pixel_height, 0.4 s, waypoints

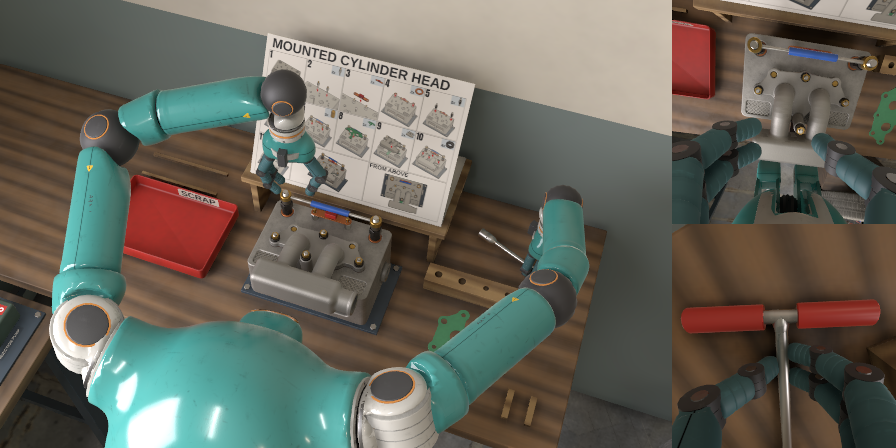R 393 1514 946, -2 100 1, -68 -1 -73, 4, tips 0 -12 145, 12 10 146, -12 10 147. L -100 1195 930, 0 100 0, 97 0 -26, 41, tips 0 32 145, 12 -26 146, -12 -26 146. Base. Camera 1531, -2 82 58, 100 2 0

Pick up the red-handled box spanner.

R540261055500500500496t500515492i500489495m500487494 L292184336500500500488t500496500i500500500m500500500 B500500500
